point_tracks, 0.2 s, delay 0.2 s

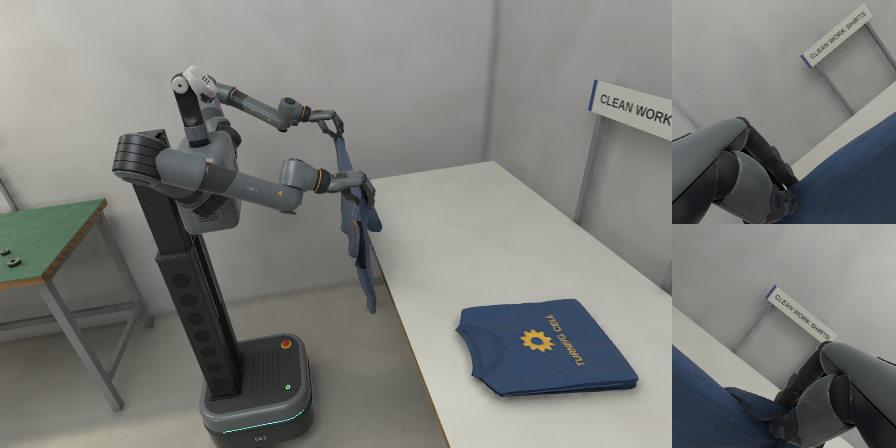R 83 -62 1104, 55 66 51, 81 -57 -13, 0, tips 15 36 124, 24 49 124, 6 49 125, -13 46 120. L 8 -359 1613, 56 70 44, -83 51 25, 1, tips 16 -36 124, 24 -52 125, 6 -54 126, -13 -48 121. Base. Camera 1655, -11 -86 -51
0: (341.6, 168.5, 1.043)
1: (362.1, 202.6, 1.106)
2: (368.1, 198.4, 1.103)
3: (0.015, 0.036, 0.124)
4: (0.024, 0.049, 0.124)
5: (0.006, 0.049, 0.125)
6: (-0.013, 0.046, 0.120)
10: (319.8, 108.9, 1.560)
11: (334.9, 135.0, 1.616)
12: (339.2, 132.0, 1.610)
13: (0.016, -0.036, 0.124)
14: (0.024, -0.052, 0.125)
15: (0.006, -0.054, 0.126)
16: (-0.013, -0.048, 0.121)
base: (0.000, 0.000, 0.000)

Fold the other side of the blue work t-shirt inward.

0: (347.9, 176.6, 1.059)
1: (369.4, 208.8, 1.121)
2: (375.2, 204.6, 1.118)
3: (0.019, 0.058, 0.116)
4: (0.023, 0.038, 0.120)
5: (0.006, 0.042, 0.122)
10: (325.7, 114.6, 1.580)
11: (341.6, 139.7, 1.633)
12: (345.6, 136.8, 1.627)
13: (0.019, -0.057, 0.116)
14: (0.023, -0.040, 0.121)
15: (0.006, -0.046, 0.122)
